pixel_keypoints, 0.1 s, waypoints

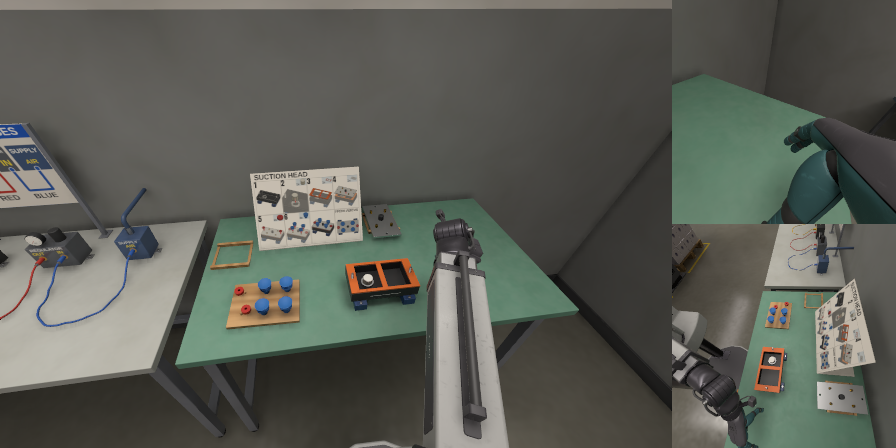R 388 99 869, -6 46 88, 100 -4 9, 93, tips 15 -10 122, 24 104 119, 6 105 123, -9 31 78, -18 32 70. Base. Camera 1612, 0 -77 -63

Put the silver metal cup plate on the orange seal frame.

R635520505601544505631542504t500505500i500497502m500493500r500500500l500500500 B500499500
